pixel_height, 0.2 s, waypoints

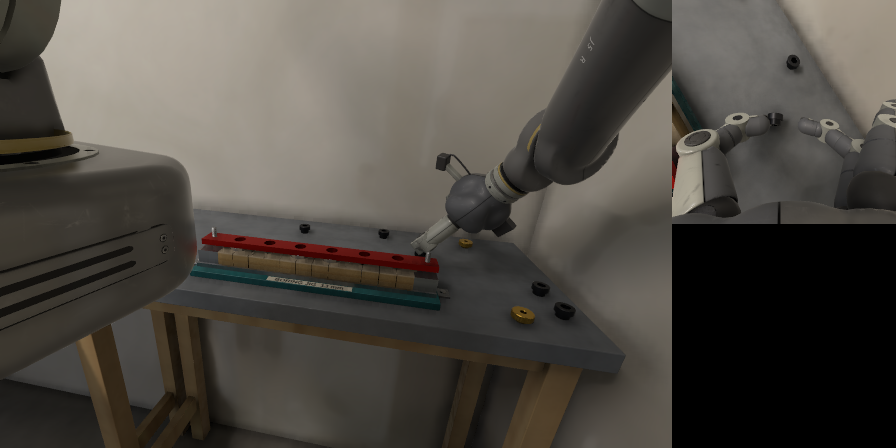R 200 217 569, -34 72 60, 68 -26 69, 34, tips 0 -30 158, 30 123 158, 0 28 160, -30 124 157. Base. Camera 268, 2 33 94, 100 -5 0

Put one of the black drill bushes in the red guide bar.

R427235050496501495501t500499500i500502499m500500500r500499500 B500500500
